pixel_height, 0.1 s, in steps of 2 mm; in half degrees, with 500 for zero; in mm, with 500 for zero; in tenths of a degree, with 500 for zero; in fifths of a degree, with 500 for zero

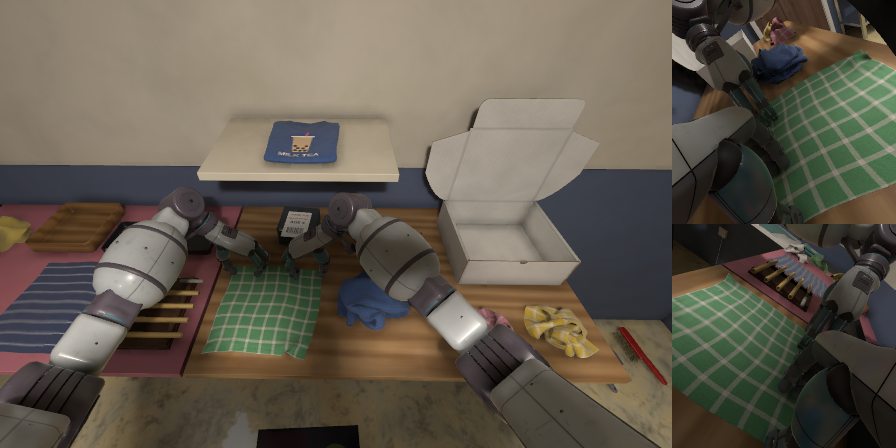R -81 703 546, 0 100 0, -100 0 0, 50, tips 21 23 153, 30 93 155, 6 94 154. L -266 703 555, 0 100 0, -100 0 0, 51, tips 22 -22 153, 30 -93 154, 6 -94 154. Base. Head 0 43. Camera 1504, 0 68 73, 100 0 0

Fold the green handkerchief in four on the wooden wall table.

R307272398500500500501t500500500i500500500m499500501 L244270399500500500501t500500500i500500500 B500500500 E499500
